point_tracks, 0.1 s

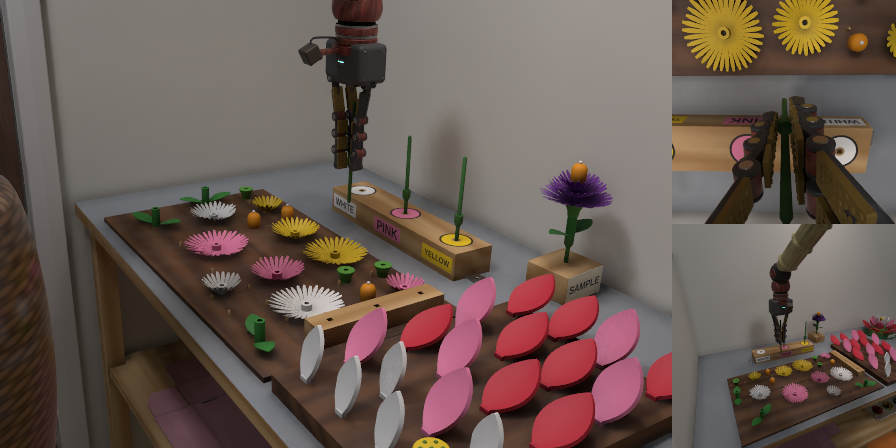R 25 -105 1217, -3 93 36, -58 -31 76, 10. Camera 489, 3 -93 -37
0: (353.7, 79.6, 1.174)
1: (356.5, 158.5, 1.206)
2: (345.1, 153.8, 1.229)

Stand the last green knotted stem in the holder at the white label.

0: (356.0, 72.2, 1.225)
1: (358.5, 147.7, 1.259)
2: (348.3, 143.6, 1.280)
